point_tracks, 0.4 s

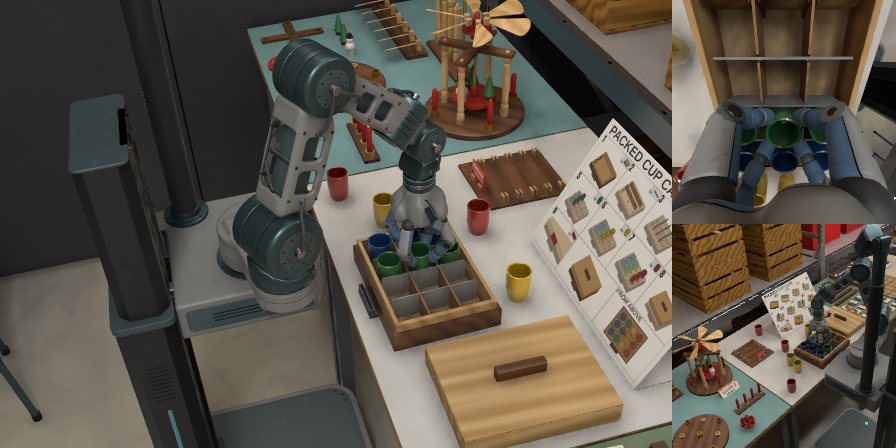R 160 50 1607, 6 77 64, -86 -28 42, 42, tips 0 -30 157, 29 0 157, 0 30 158, -30 0 157. Base. Camera 1142, -7 -78 -63
0: (417.9, 200.2, 1.530)
1: (431.9, 253.4, 1.594)
2: (403.2, 244.0, 1.619)
3: (0.000, -0.030, 0.157)
4: (0.029, 0.000, 0.157)
5: (0.000, 0.030, 0.158)
6: (-0.030, 0.000, 0.157)
base: (0.000, 0.000, 0.000)

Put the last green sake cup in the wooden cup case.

0: (417.3, 203.4, 1.535)
1: (427.9, 255.2, 1.602)
2: (406.1, 248.0, 1.621)
3: (0.000, -0.021, 0.154)
4: (0.016, 0.000, 0.152)
5: (0.000, 0.015, 0.152)
6: (-0.016, 0.000, 0.152)
